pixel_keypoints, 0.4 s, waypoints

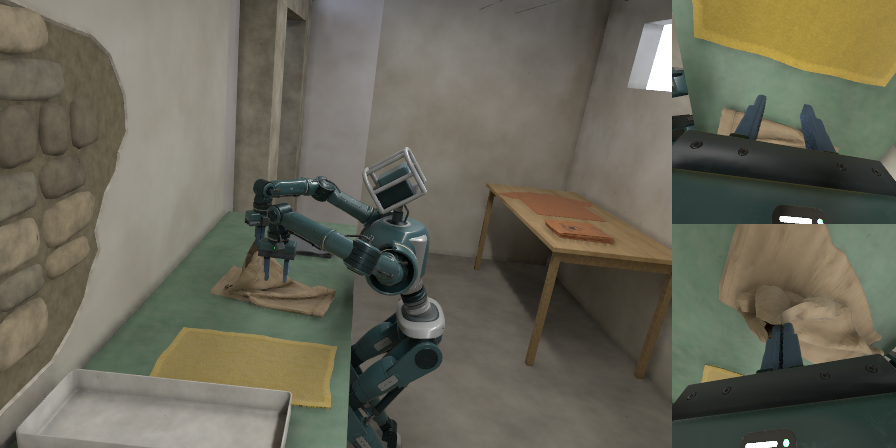R -290 67 1848, -14 94 31, 82 -7 57, 2. L -189 167 1538, -10 95 31, -99 -11 2, 46. Base. Camera 866, 10 -95 -31

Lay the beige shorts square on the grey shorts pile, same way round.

R413483572409524573411524571 L442524500 B500500500
